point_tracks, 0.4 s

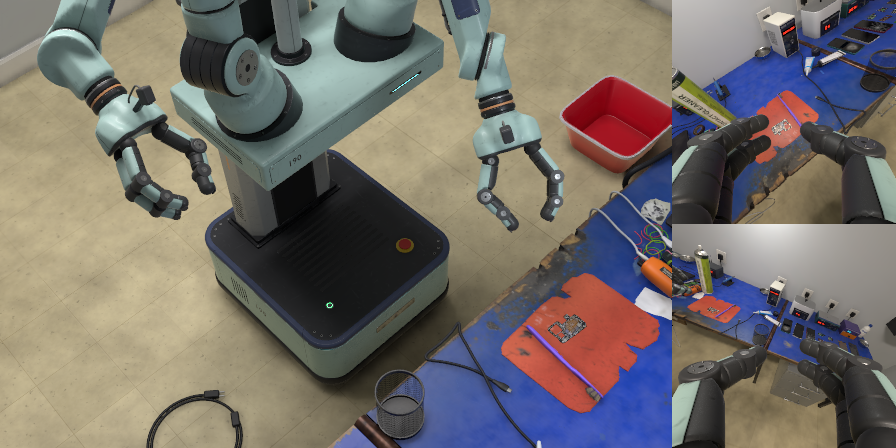R -224 -46 1351, 65 76 -3, -59 48 -65, 41, tips 0 -34 176, 15 30 178, -15 30 178. L 329 -18 1525, 30 95 5, -95 29 11, 39, tips 0 33 177, 15 -29 178, -15 -29 178. Camera 1419, -7 -62 -78
0: (135.9, 132.1, 1.354)
1: (200.8, 183.3, 1.371)
2: (172.4, 201.9, 1.331)
3: (0.000, -0.034, 0.176)
4: (0.015, 0.030, 0.178)
5: (-0.015, 0.030, 0.178)
10: (507.9, 145.1, 1.520)
11: (511.3, 217.6, 1.529)
12: (545.2, 207.4, 1.522)
13: (0.000, 0.033, 0.177)
14: (0.015, -0.029, 0.178)
15: (-0.015, -0.029, 0.178)

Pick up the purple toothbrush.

0: (135.7, 132.1, 1.354)
1: (199.5, 183.9, 1.369)
2: (173.6, 201.0, 1.333)
3: (0.000, -0.033, 0.177)
10: (503.0, 193.2, 1.519)
11: (516.4, 263.2, 1.534)
12: (547.0, 250.2, 1.524)
13: (0.000, 0.030, 0.177)
